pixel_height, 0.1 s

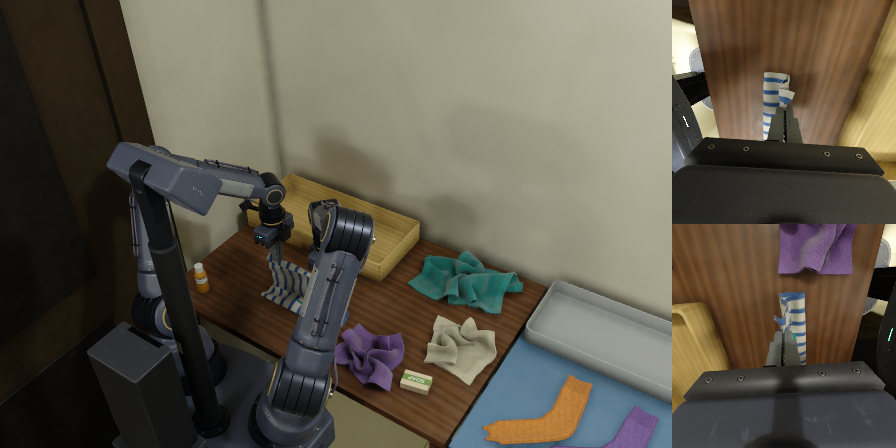R -79 1248 1320, 0 100 1, -57 0 -82, 2. L -223 1242 1421, -1 100 -1, 58 1 82, 2. Base. Camera 1376, -3 63 78, 100 5 0

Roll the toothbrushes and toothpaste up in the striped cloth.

R328279133500500500498 L275254140500500500498 B500500500
